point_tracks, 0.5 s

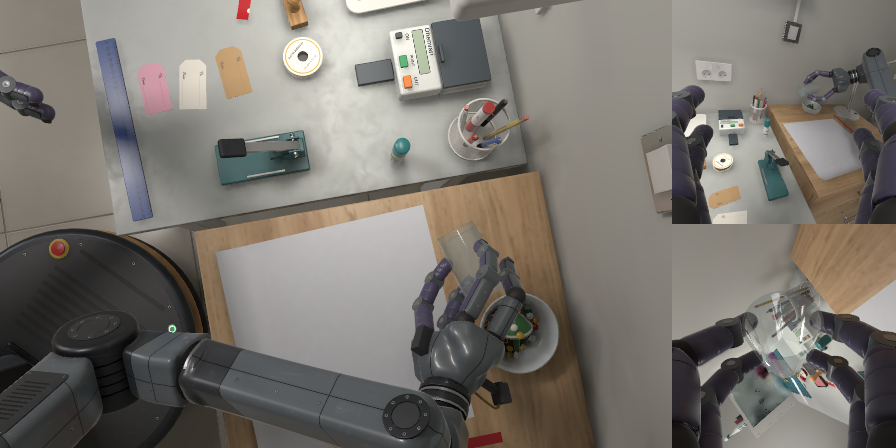R 181 59 882, 31 -74 60, -53 39 75, 50, tips 22 -34 176, 22 34 176, -22 33 176, -22 -33 176. L -308 -213 748, 97 22 6, -20 95 -25, 151, tips 22 88 176, 22 -88 176, -22 -88 176, -22 88 176. Camera 1064, 1 -8 -100
0: (455.0, 346.2, 0.810)
1: (492.2, 259.2, 0.856)
2: (455.8, 277.1, 0.908)
3: (0.022, -0.034, 0.176)
4: (0.022, 0.034, 0.176)
5: (-0.022, 0.033, 0.176)
6: (-0.022, -0.033, 0.176)
10: (-51.0, 5.5, 0.740)
11: (33.9, 100.9, 0.726)
12: (80.7, -33.9, 0.770)
13: (0.022, 0.088, 0.176)
14: (0.022, -0.088, 0.176)
15: (-0.022, -0.088, 0.176)
16: (-0.022, 0.088, 0.176)

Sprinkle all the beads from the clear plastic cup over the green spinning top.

0: (453.6, 342.8, 0.806)
1: (474.9, 254.2, 0.862)
2: (465.2, 279.0, 0.903)
3: (0.022, -0.021, 0.173)
4: (0.022, 0.014, 0.170)
5: (-0.022, 0.014, 0.171)
6: (-0.022, -0.015, 0.171)
10: (-51.1, 5.7, 0.740)
11: (33.9, 101.1, 0.726)
12: (80.6, -33.8, 0.770)
